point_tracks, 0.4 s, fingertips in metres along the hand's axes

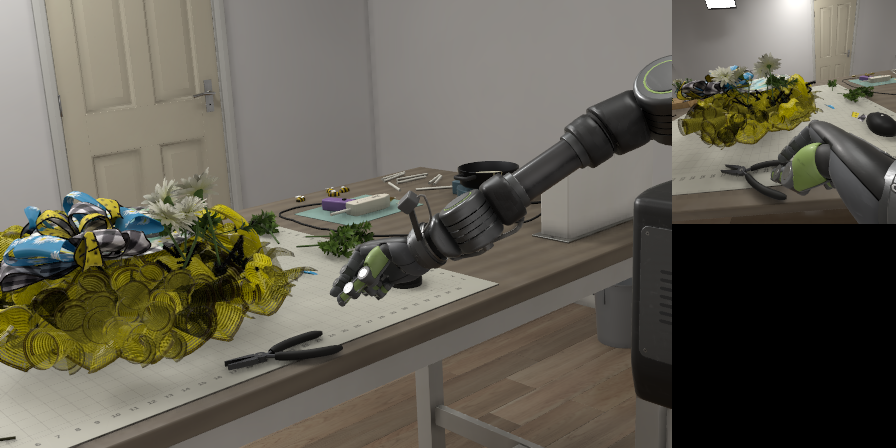R 9 98 1255, -68 73 -9, -34 -21 92, 3, tips 16 37 113, 19 63 112, 6 50 71, -12 46 63, -26 44 57. Camera 1415, -7 -97 -25
0: (398.0, 230.2, 1.266)
1: (344.3, 294.5, 1.244)
2: (338.6, 290.0, 1.266)
3 thumb: (0.016, 0.037, 0.113)
4 index: (0.019, 0.063, 0.112)
5 middle: (0.006, 0.050, 0.071)
6 ring: (-0.012, 0.046, 0.063)
7 little: (-0.026, 0.044, 0.057)

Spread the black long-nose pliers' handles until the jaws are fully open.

0: (377.6, 252.3, 1.310)
1: (331.3, 318.4, 1.280)
2: (323.8, 313.9, 1.302)
3 thumb: (0.017, 0.036, 0.114)
4 index: (0.019, 0.065, 0.113)
6 ring: (-0.012, 0.046, 0.064)
